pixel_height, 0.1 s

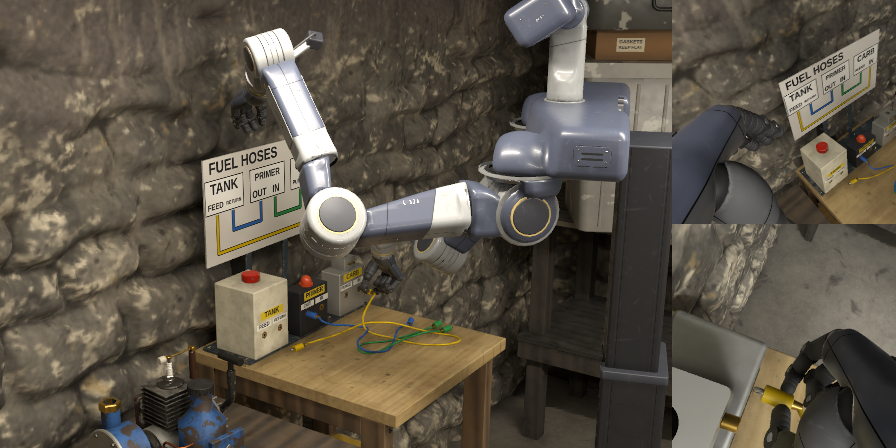R 80 859 2310, -44 89 -10, 60 37 70, 3, tips 19 34 106, 19 58 107, 7 45 62, -10 43 56, -22 42 50. L -110 324 1725, 25 89 38, 58 17 -79, 96, tips 15 12 123, 21 -106 124, 4 -106 125, -13 -107 122, -28 -104 102. Base. Camera 907, 0 28 96, 100 0 0

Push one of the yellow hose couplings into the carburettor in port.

R366294049500500500498t501509496i501491496m500500500r500500500l501500500 L275130583 B500500500
